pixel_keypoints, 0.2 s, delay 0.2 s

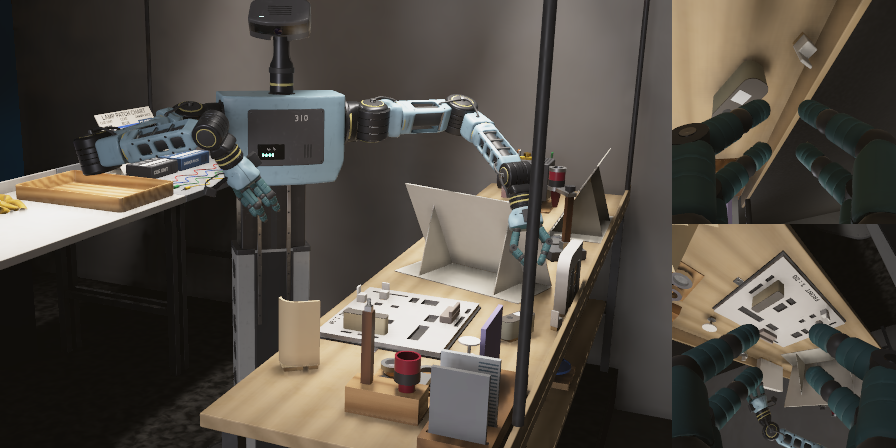R -160 -34 1911, 48 75 46, -46 -23 86, 34, tips 18 -25 131, 19 25 131, -19 25 131, -19 -25 131. L 487 90 2104, 16 97 -18, 98 -18 -11, 19, tips 19 18 131, 19 -17 131, -19 -17 131, -19 17 131. Base. Camera 743, 2 -97 -25

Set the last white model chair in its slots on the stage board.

R400414500t500500500i500500500m500500500r500500500 L690515502715579508701585495t500500500i500500500m500500500r500500500
